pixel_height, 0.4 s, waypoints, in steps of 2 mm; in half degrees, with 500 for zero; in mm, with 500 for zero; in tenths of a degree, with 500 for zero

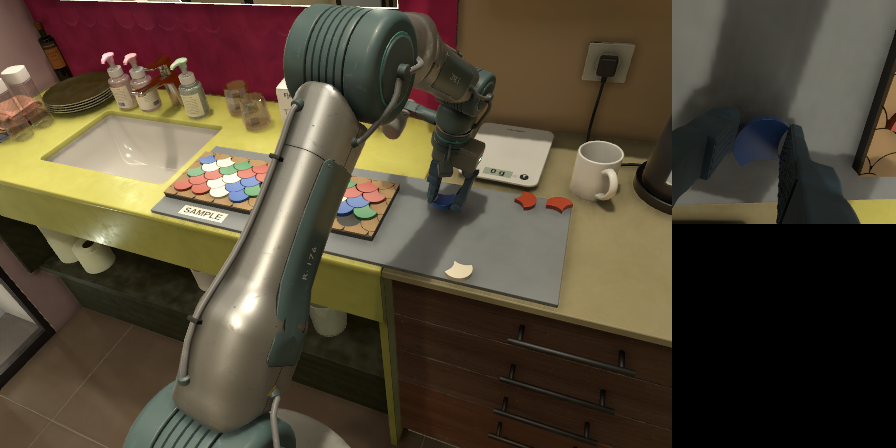R 127 636 767, -16 98 10, -83 -19 52, 37. Base. Camera 1500, -8 67 74, 99 12 0

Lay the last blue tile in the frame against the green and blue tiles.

R379196441501556501494 B500500500
